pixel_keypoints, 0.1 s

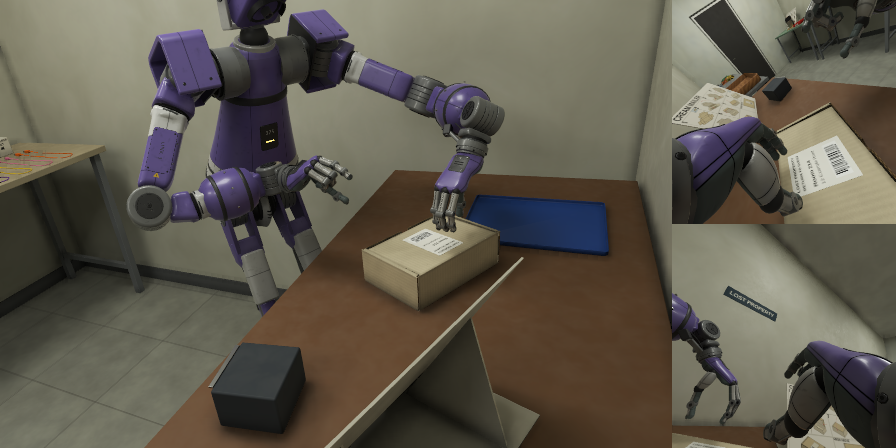R 20 -79 1055, 82 50 -26, 7 -54 -84, 47, tips 15 4 124, 15 89 125, 6 44 74, -10 40 66. L 247 -13 1044, 11 89 43, 67 -39 63, 59, tips 15 -10 124, 21 -84 125, 4 -84 125, -13 -84 122. Base. Camera 611, -11 -90 -43

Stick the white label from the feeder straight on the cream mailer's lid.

R464403498507456501509425495t500500500i500500500m500500499r500500500 L624385514634453515614474512t500501500i500500500m500499500r500499500 B500500500
